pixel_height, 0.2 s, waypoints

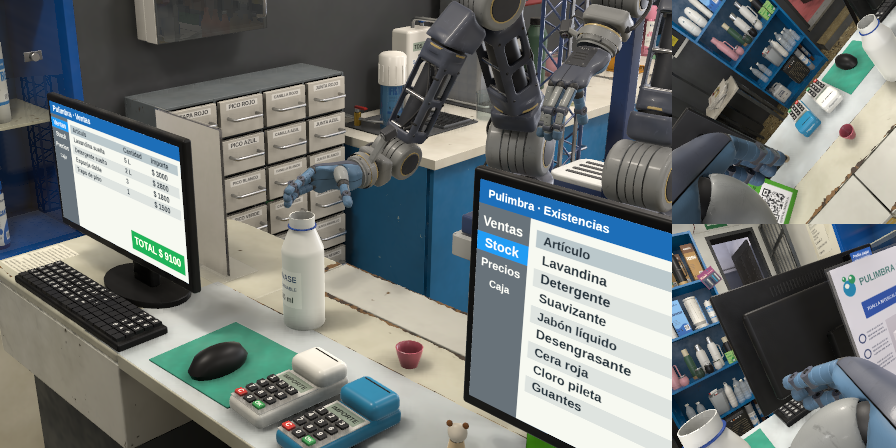R -34 514 1424, -19 25 -95, -98 -12 17, 81, tips 13 -10 103, 18 89 104, 3 90 105, -11 90 102. L 337 363 1315, 0 100 0, 73 0 68, 81, tips 13 10 103, 18 -89 104, 3 -89 105, -11 -90 102. Camera 697, 0 37 93, 100 1 0

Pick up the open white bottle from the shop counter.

R311211166471495492500 L563124334
